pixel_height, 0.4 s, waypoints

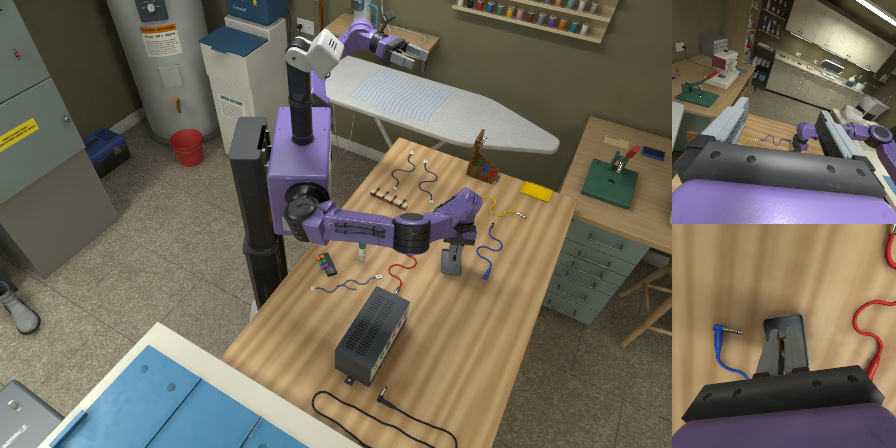R 384 1211 943, -4 97 -24, -99 -1 15, 9. L 252 741 1348, 82 10 -56, -54 -19 -82, 94. Base. Camera 1267, 0 74 67, 100 0 0

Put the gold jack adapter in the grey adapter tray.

R451264020501499499510 L417059525 B500500500
